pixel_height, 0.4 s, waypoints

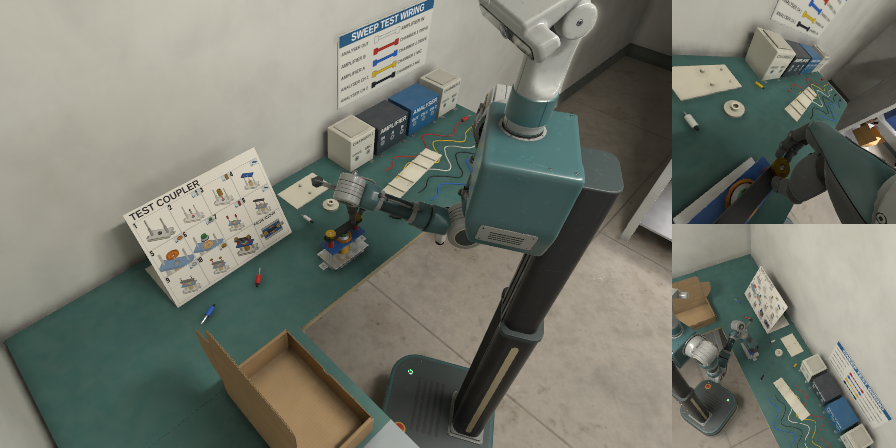R 62 983 972, -2 100 0, 41 0 91, 24, tips 12 25 124, 24 63 125, 7 65 125, -10 43 56, -22 42 51. Base. Camera 1113, 0 72 69, 100 0 0

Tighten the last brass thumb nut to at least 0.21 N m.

R355214130500439499512t501494500i500507501m500507500r500499502l500499501 B500500500
